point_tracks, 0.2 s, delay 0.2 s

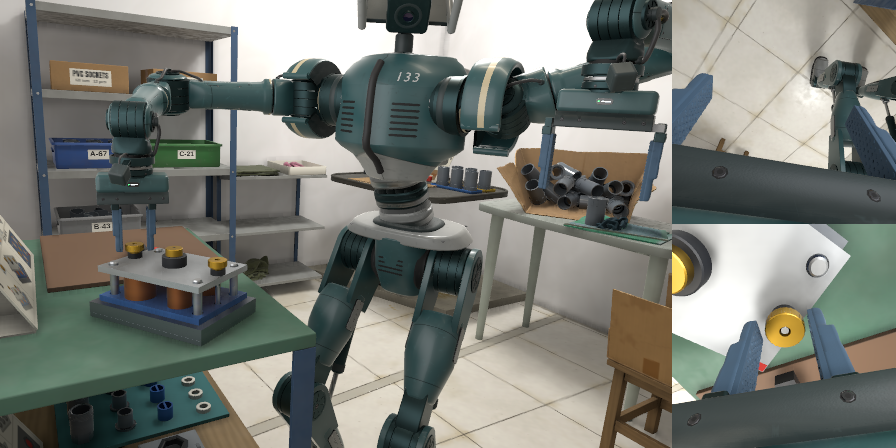R -346 33 875, -6 97 23, -93 3 -38, 38. L 339 -51 670, -5 97 22, -83 -17 53, 110. Base. Camera 361, 5 -97 -22
0: (131.8, 173.2, 0.847)
1: (152.1, 241.5, 0.886)
2: (115.6, 243.1, 0.864)
10: (607.7, 90.3, 0.643)
11: (540.2, 178.2, 0.704)
12: (648.8, 190.8, 0.635)
base: (0.000, 0.000, 0.000)

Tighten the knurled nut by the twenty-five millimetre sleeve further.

0: (136.6, 156.0, 0.835)
1: (155.3, 224.5, 0.884)
2: (122.0, 229.0, 0.842)
10: (607.7, 90.4, 0.643)
11: (540.3, 178.2, 0.704)
12: (648.9, 190.8, 0.635)
